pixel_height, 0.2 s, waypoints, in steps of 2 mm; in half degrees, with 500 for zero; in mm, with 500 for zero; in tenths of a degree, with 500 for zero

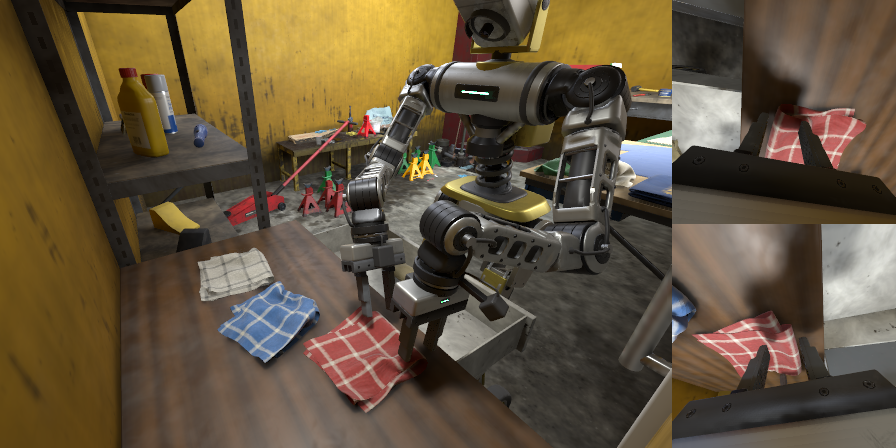R 71 410 453, 10 88 -46, 89 13 44, 42. L 123 410 360, -12 99 -7, -87 -13 -47, 43. Base. Camera 1269, -1 46 89, 100 2 0

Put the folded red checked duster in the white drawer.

R377310425503499493500 L415351425504500493500 B500500500
